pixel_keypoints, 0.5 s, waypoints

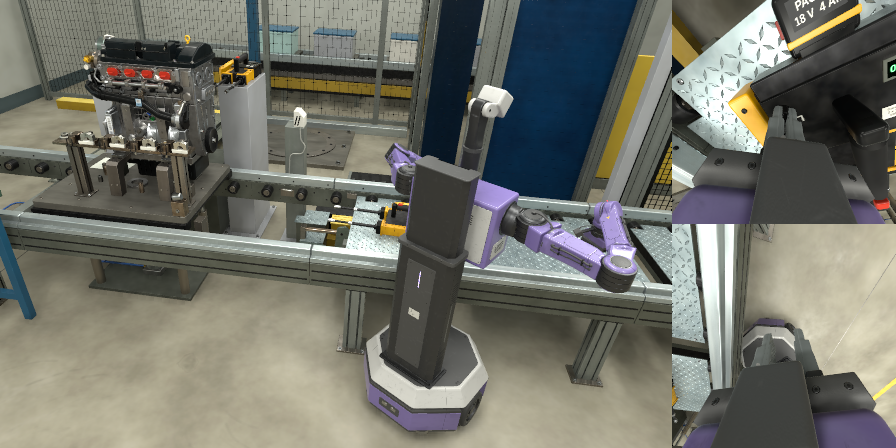R 930 141 1729, -5 86 51, 30 50 -81, 30. L 504 -73 2438, -4 86 51, -75 31 -58, 7. Base. Camera 1247, 4 -86 -51

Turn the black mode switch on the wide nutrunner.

R761514500745550500755561500 L599447500592479500599477500 B500500500
